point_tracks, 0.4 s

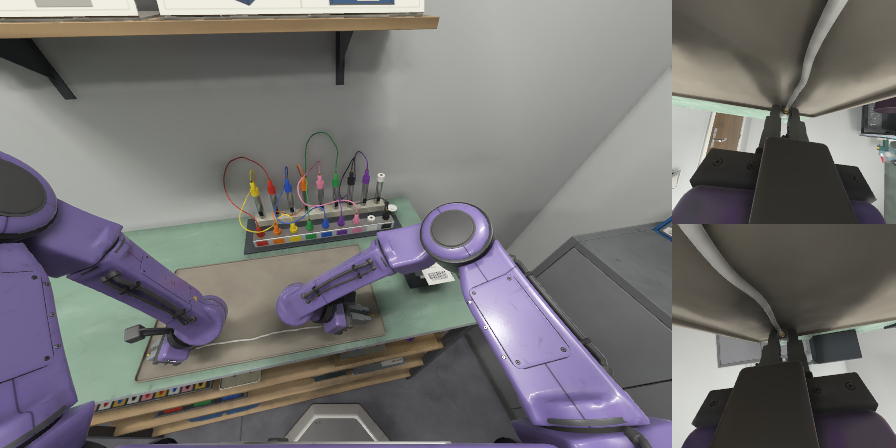R 73 243 594, 75 36 55, -17 -71 69, 13. L -424 304 533, -75 54 38, 15 71 -69, 13. Base. Head 0 46. Camera 619, 0 -70 -72
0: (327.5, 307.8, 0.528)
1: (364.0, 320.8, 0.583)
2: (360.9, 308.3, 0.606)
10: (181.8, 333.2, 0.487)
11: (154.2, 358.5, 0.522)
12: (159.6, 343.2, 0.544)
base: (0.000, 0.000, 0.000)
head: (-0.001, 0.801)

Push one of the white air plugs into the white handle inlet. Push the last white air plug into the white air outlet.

0: (320.9, 295.0, 0.480)
1: (359.1, 309.4, 0.541)
2: (357.5, 301.2, 0.555)
10: (175.1, 299.9, 0.459)
11: (151.0, 327.0, 0.501)
12: (154.1, 317.8, 0.515)
